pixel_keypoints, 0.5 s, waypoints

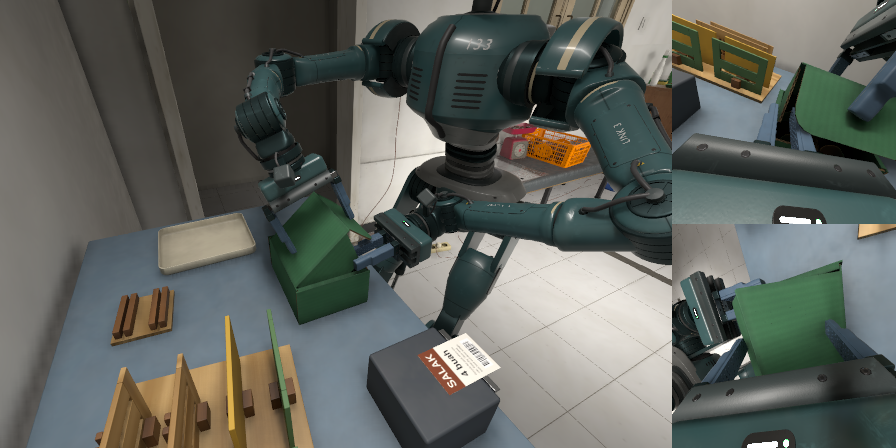R -29 9 579, 41 81 42, -85 50 -15, 109. L 35 59 560, -87 38 -31, -48 -53 70, 18. Base. Camera 444, 0 -85 -52

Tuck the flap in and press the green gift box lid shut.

R453423506508492505452535502 L606509462544540464559563456 B500500500
